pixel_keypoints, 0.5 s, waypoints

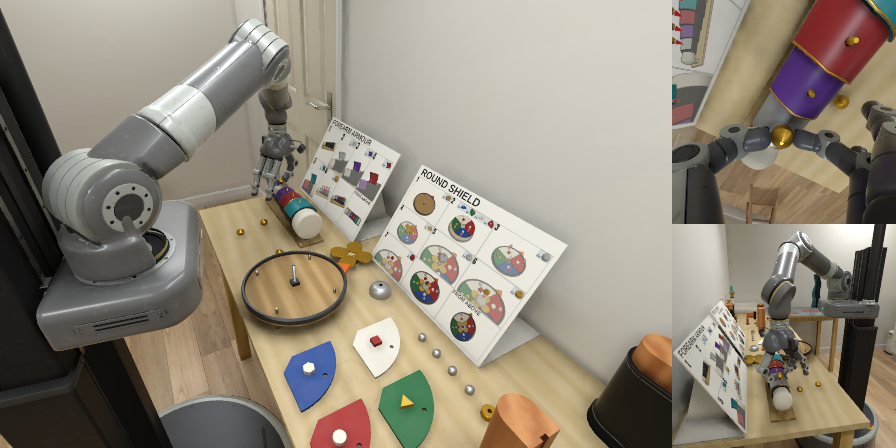R -188 -140 1250, -2 86 51, -54 42 -73, 20, tips 0 -25 158, 30 95 176, 0 19 159, -30 95 176. Base. Camera 657, 0 -85 -53

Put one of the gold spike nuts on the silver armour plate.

R442389502447437497441440508t500504498i500500500m500495499r500499501 B500500500
